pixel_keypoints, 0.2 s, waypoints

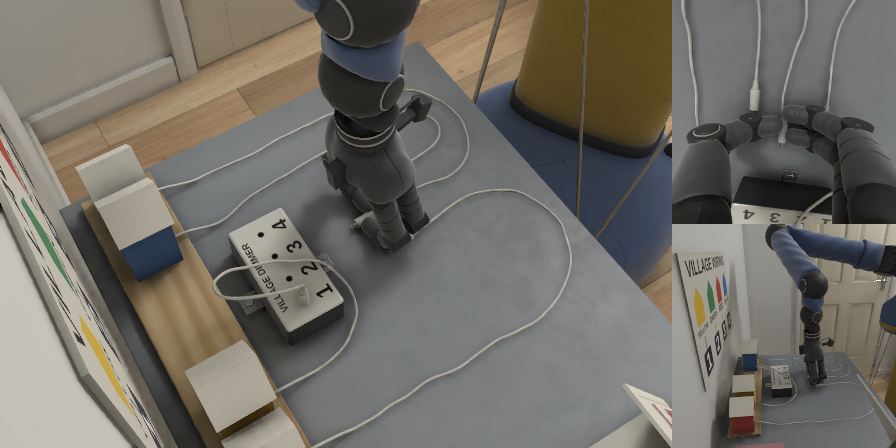R 44 -11 952, 8 47 88, 62 67 -41, 0, tips 0 -13 157, 15 7 160, -15 13 159. Camera 813, -1 -51 -86

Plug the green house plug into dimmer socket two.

R530400495531472496542489496t500510494i500490494m500492496
